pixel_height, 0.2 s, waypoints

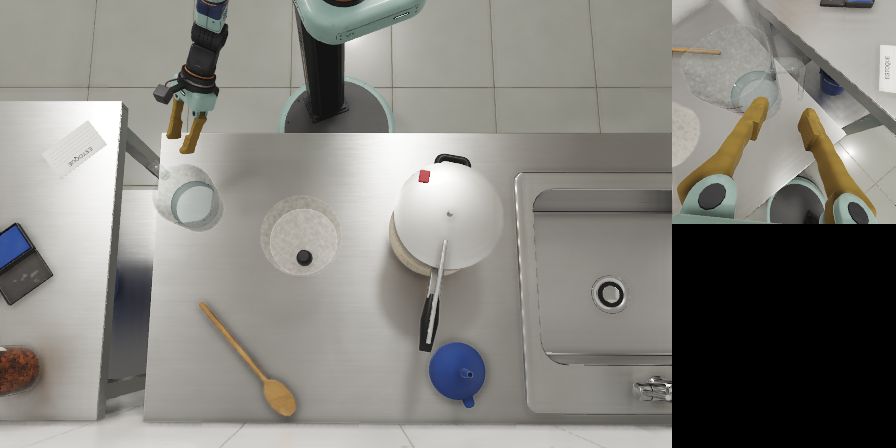R -316 1077 380, -38 67 -64, -63 32 70, 37. Camera 1220, -1 98 19, 100 1 0

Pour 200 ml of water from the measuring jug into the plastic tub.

R170144111503481516500
